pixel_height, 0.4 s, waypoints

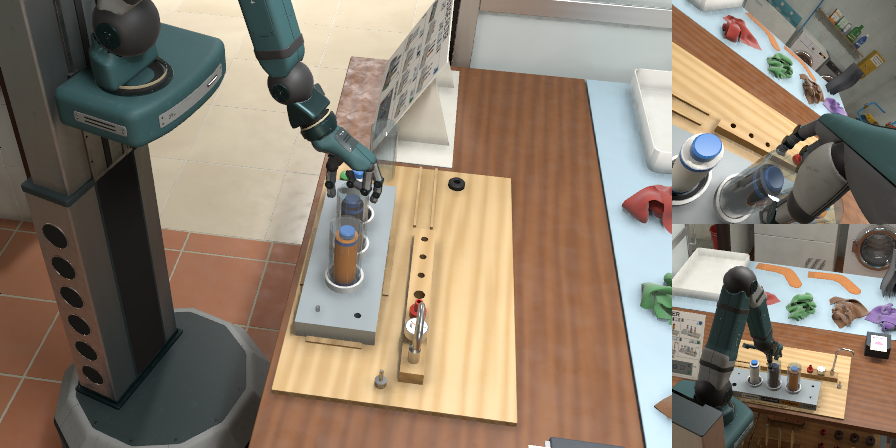R 55 917 1121, 0 100 0, 91 0 -41, 38, tips 6 11 125, 25 84 126, 6 44 70. Base. Camera 1096, 2 66 75, 100 -3 0

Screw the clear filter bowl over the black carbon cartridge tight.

R352193178500500500470t495524500i507477498m500500500
